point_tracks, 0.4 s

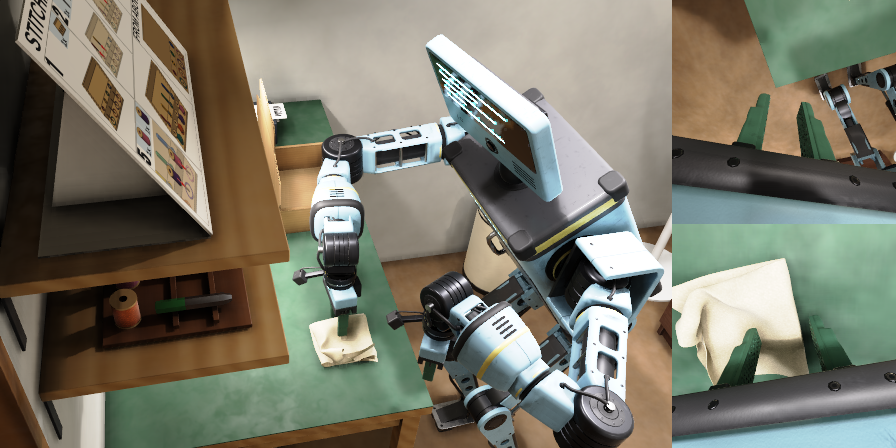R 6 215 1581, -2 79 62, -26 -60 76, 52. L 184 278 1388, -4 73 69, 31 -64 70, 30. Base. Camera 1255, 5 -73 -68
0: (338.7, 280.0, 1.507)
1: (341.9, 331.4, 1.554)
2: (333.5, 308.7, 1.609)
10: (438.5, 327.1, 1.306)
11: (432.3, 355.8, 1.406)
12: (426.8, 376.0, 1.371)
base: (0.000, 0.000, 0.000)

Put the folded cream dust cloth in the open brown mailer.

0: (338.4, 283.3, 1.515)
1: (341.6, 334.4, 1.562)
2: (333.3, 311.8, 1.616)
10: (438.5, 327.0, 1.306)
11: (432.3, 355.8, 1.406)
12: (426.9, 375.9, 1.371)
